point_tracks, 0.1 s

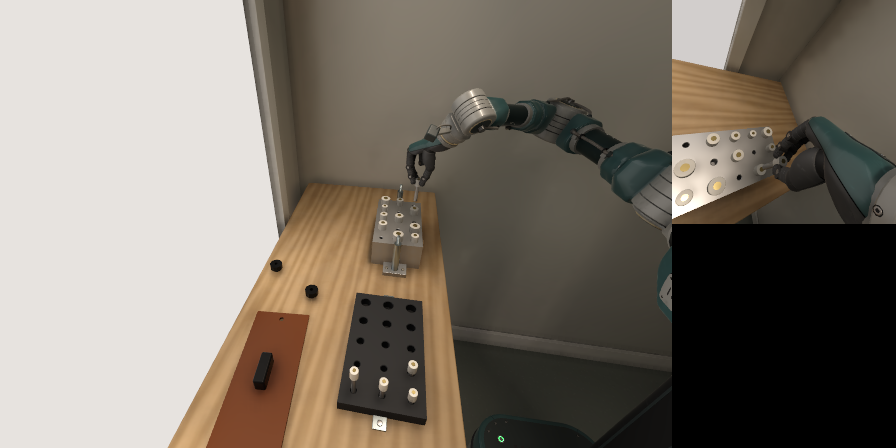R 217 -118 835, 2 81 59, -59 -46 66, 8, tips 15 33 124, 24 54 125, 5 58 125, -10 43 56, -22 42 51. Base. Camera 1439, -1 -81 -59
0: (423.5, 134.2, 0.765)
1: (421.2, 180.4, 0.826)
2: (413.3, 176.5, 0.845)
3: (0.015, 0.033, 0.124)
4: (0.024, 0.054, 0.125)
5: (0.005, 0.058, 0.125)
6: (-0.010, 0.043, 0.056)
7: (-0.022, 0.042, 0.051)
base: (0.000, 0.000, 0.000)

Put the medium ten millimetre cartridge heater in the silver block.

0: (424.0, 133.6, 0.801)
1: (420.5, 177.3, 0.865)
2: (415.1, 174.6, 0.879)
3: (0.016, 0.047, 0.120)
4: (0.022, 0.049, 0.123)
5: (0.005, 0.050, 0.122)
7: (-0.021, 0.041, 0.051)
